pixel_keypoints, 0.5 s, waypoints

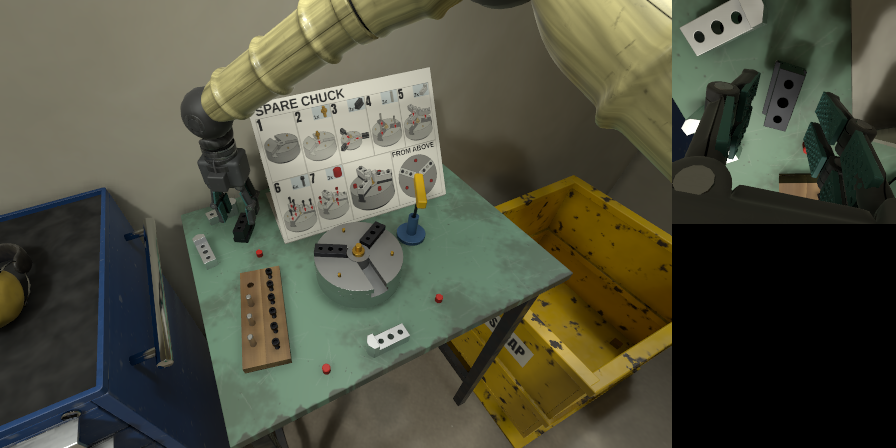R -214 -30 759, 3 70 72, 99 6 -9, 52. Camera 582, -4 -70 -71

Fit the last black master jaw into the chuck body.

R392429524392491520416494523
